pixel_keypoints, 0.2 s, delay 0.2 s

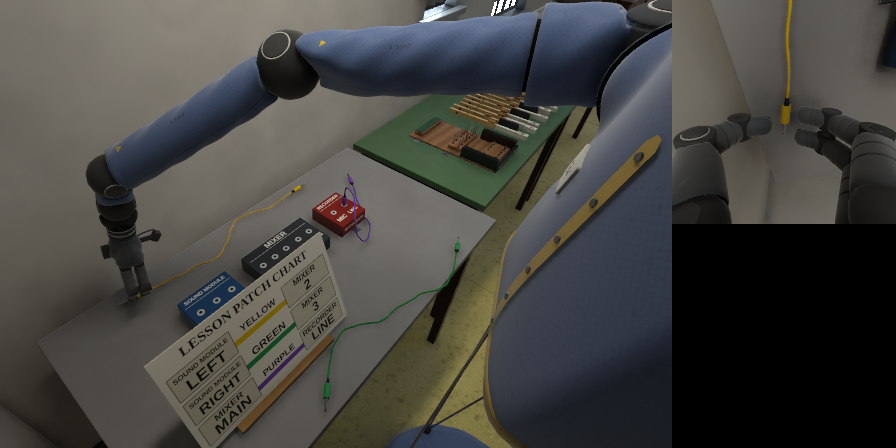R -533 162 1021, -17 79 59, 61 55 -56, 27, tips 0 -25 158, 15 24 160, -15 24 160. Base. Camera 1665, 4 -73 -69

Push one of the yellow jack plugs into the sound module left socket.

R297555524301595520305610525t500500500i500500500m500501500 B500500500
